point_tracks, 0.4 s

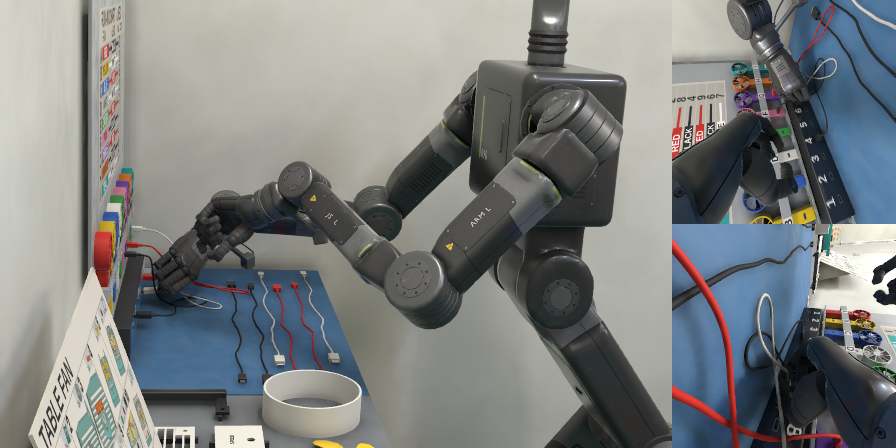R -344 134 1871, -79 62 -1, 19 23 -95, 0, tips 18 38 105, 19 54 106, 6 43 73, -10 40 65, -21 39 58. L -232 55 1689, -71 67 -21, 47 23 -85, 12, tips 17 -28 106, 17 -66 108, 7 -43 74, -10 -40 66, -22 -39 60. Base. Camera 601, 6 -97 -23
0: (204.3, 254.3, 1.872)
1: (154.6, 291.6, 1.881)
2: (154.8, 294.7, 1.862)
3: (0.018, 0.038, 0.105)
4: (0.019, 0.054, 0.106)
5: (0.006, 0.043, 0.073)
6: (-0.010, 0.040, 0.065)
7: (-0.021, 0.039, 0.058)
10: (251.4, 208.5, 1.714)
11: (203.6, 257.4, 1.675)
12: (197.2, 252.6, 1.702)
13: (0.017, -0.028, 0.106)
14: (0.017, -0.066, 0.108)
15: (0.007, -0.043, 0.074)
16: (-0.010, -0.040, 0.066)
17: (-0.022, -0.039, 0.060)
base: (0.000, 0.000, 0.000)

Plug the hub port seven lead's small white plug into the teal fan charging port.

0: (198.5, 252.3, 1.871)
1: (148.7, 289.5, 1.880)
2: (148.8, 292.6, 1.861)
3: (0.019, 0.041, 0.104)
4: (0.020, 0.050, 0.105)
5: (0.006, 0.044, 0.071)
6: (-0.010, 0.040, 0.063)
7: (-0.020, 0.039, 0.057)
10: (252.0, 208.1, 1.713)
11: (204.3, 257.1, 1.675)
12: (197.8, 252.3, 1.702)
14: (0.017, -0.065, 0.108)
15: (0.006, -0.043, 0.073)
16: (-0.010, -0.041, 0.066)
17: (-0.022, -0.039, 0.059)
